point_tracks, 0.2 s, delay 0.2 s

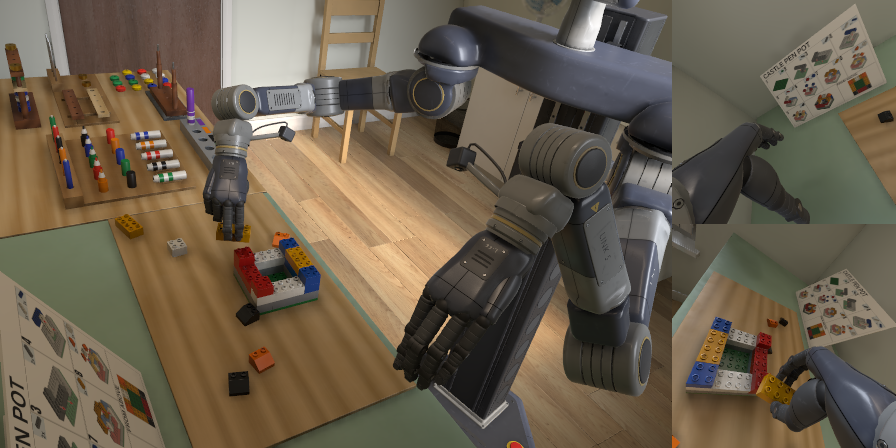R -196 9 1035, -13 82 55, 5 56 -83, 26, tips 15 25 124, 24 66 125, 6 67 125, -10 41 57, -21 41 52. L 117 131 608, -12 82 55, 74 -30 60, 96, tips 15 12 123, 21 -106 124, 4 -106 125, -13 -107 122, -28 -104 102. Base. Camera 718, 12 -82 -55
0: (235.0, 173.0, 0.969)
1: (234.6, 220.8, 1.054)
2: (232.2, 234.4, 1.016)
3: (0.015, 0.025, 0.124)
4: (0.024, 0.066, 0.125)
5: (0.006, 0.067, 0.125)
6: (-0.010, 0.041, 0.057)
7: (-0.021, 0.041, 0.052)
10: (465.0, 255.1, 0.541)
11: (468.5, 318.0, 0.643)
12: (404.7, 362.5, 0.573)
13: (0.015, 0.012, 0.123)
14: (0.021, -0.106, 0.124)
15: (0.004, -0.106, 0.125)
16: (-0.013, -0.107, 0.122)
17: (-0.028, -0.104, 0.102)
base: (0.000, 0.000, 0.000)

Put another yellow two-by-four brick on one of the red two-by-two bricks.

0: (269.6, 180.5, 0.984)
1: (263.2, 229.4, 1.061)
2: (269.0, 238.2, 1.039)
3: (0.017, 0.046, 0.118)
4: (0.023, 0.055, 0.122)
5: (0.006, 0.057, 0.121)
6: (-0.011, 0.042, 0.056)
7: (-0.021, 0.042, 0.051)
10: (465.1, 255.3, 0.541)
11: (468.5, 318.2, 0.643)
12: (404.6, 362.6, 0.572)
